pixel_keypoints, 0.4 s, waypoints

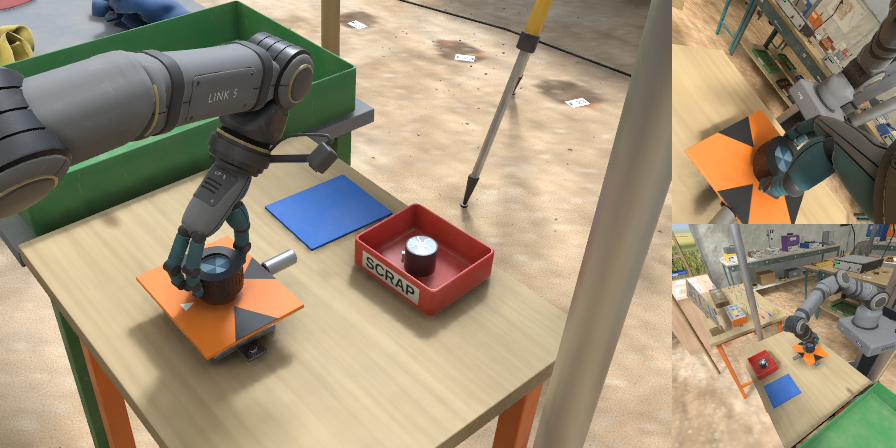R -125 49 818, -1 79 61, -68 45 -58, 49, tips 13 9 105, 18 71 105, 3 71 105. Base. Camera 616, 1 -79 -61

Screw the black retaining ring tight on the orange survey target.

R370429500406564480355574519t502528494i499481497m501488498 B500500500
